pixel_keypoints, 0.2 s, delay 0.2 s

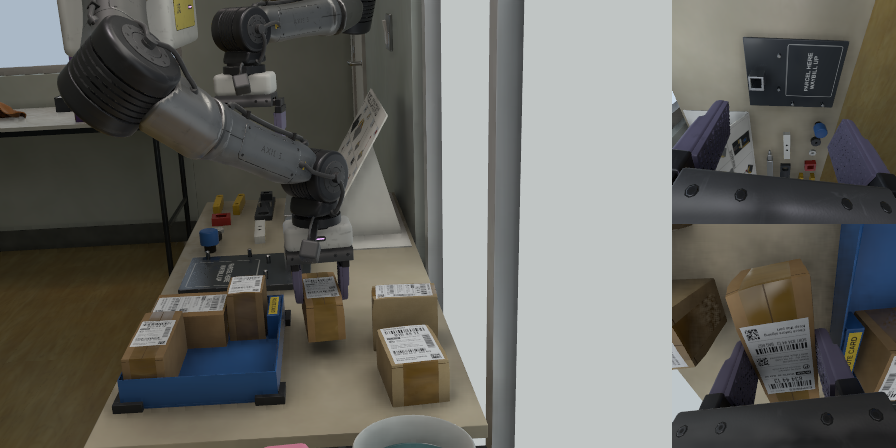R -22 96 1123, 5 96 29, -99 8 -9, 54. L -146 -148 1291, 5 96 26, -99 1 13, 94. Base. Camera 496, -5 -96 -29

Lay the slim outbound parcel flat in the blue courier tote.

R460428459490552451442550470 L408259499 B500500500
